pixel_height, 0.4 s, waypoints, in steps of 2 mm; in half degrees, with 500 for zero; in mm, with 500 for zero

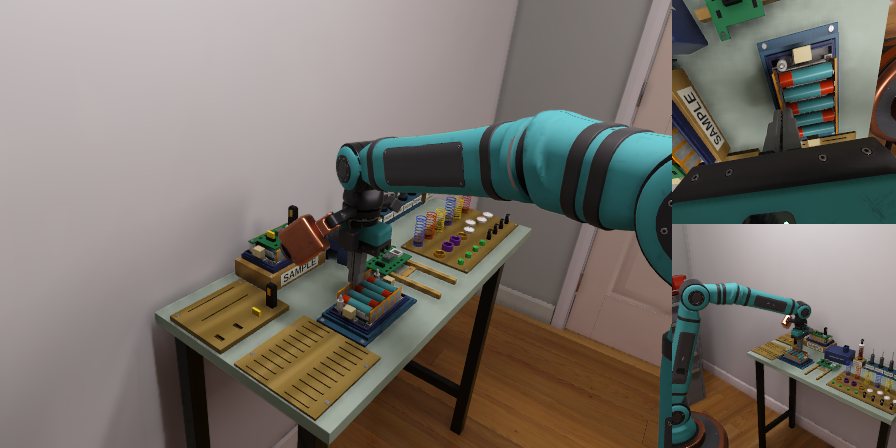R 67 504 793, 0 100 0, 80 0 -61, 1. Camera 1348, 3 45 90, 100 -6 0

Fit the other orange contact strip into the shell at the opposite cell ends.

R354277420500500500499
